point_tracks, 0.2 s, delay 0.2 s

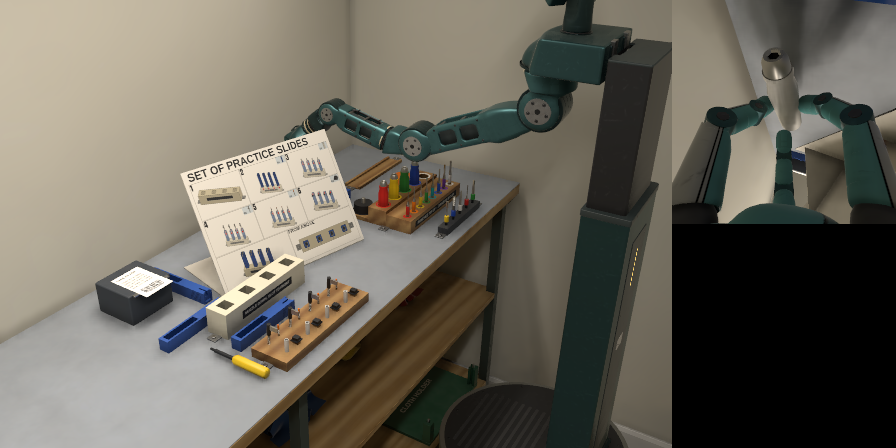R -149 -132 2106, -46 87 15, 50 40 -77, 34, tips 0 -20 156, 22 12 152, -27 16 153. Base. Camera 922, -2 -89 -46
0: (301.8, 139.2, 2.088)
1: (278.6, 173.5, 2.127)
2: (286.9, 180.2, 2.086)
3: (0.000, -0.020, 0.156)
4: (0.022, 0.012, 0.152)
5: (-0.027, 0.016, 0.153)
base: (0.000, 0.000, 0.000)

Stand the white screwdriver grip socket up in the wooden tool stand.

0: (301.4, 127.2, 2.071)
1: (279.2, 162.9, 2.104)
2: (285.3, 167.5, 2.074)
3: (0.000, -0.012, 0.153)
4: (0.013, 0.007, 0.149)
5: (-0.027, 0.015, 0.152)
